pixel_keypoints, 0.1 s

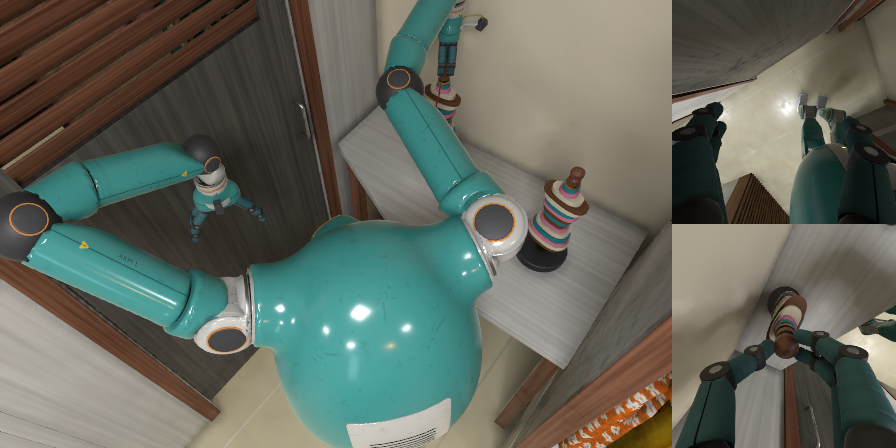R 272 -393 1190, 11 56 82, -13 83 -54, 18, tips 0 -18 145, 12 18 146, -12 18 146. L -235 1 1043, 1 53 85, 96 -24 14, 126, tips 0 75 145, 12 -74 147, -12 -74 147. Base. Camera 1113, -10 -56 -82

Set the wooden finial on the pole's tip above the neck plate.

R612198500608254502608272499t500498500i500502500m500502500 L380451500 B500500500
